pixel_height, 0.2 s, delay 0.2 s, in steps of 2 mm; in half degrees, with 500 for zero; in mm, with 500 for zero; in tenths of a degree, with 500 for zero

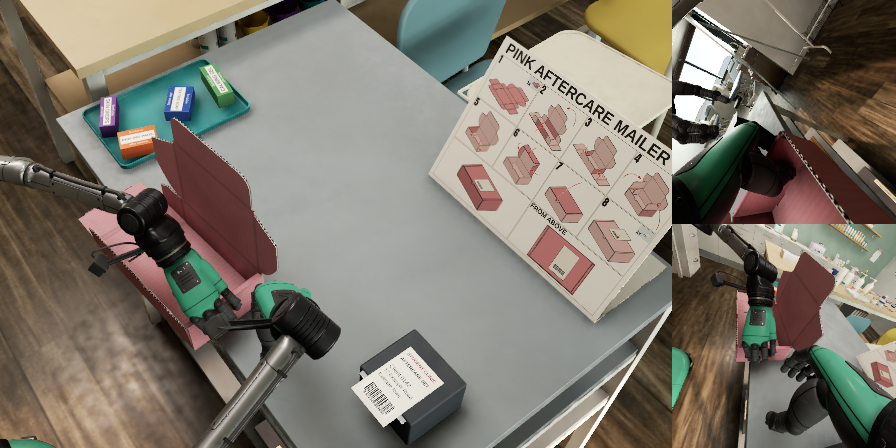R -107 934 550, -21 98 -2, -16 -1 99, 61, tips 15 9 124, 21 85 125, 4 85 125, -13 85 121, -27 88 110. L -198 1044 640, 30 95 9, -47 7 88, 2, tips 18 -37 123, 22 -56 126, 7 -53 125, -12 -50 120, -27 -52 109. Base. Camera 1895, 0 78 63, 100 0 0

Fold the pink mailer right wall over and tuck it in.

R262335481500500500501t500500500i500500500m500500500r500500500l500500500 L216320426500502500498t501463479i497526487m498513492r500502499l500500500 B500500500
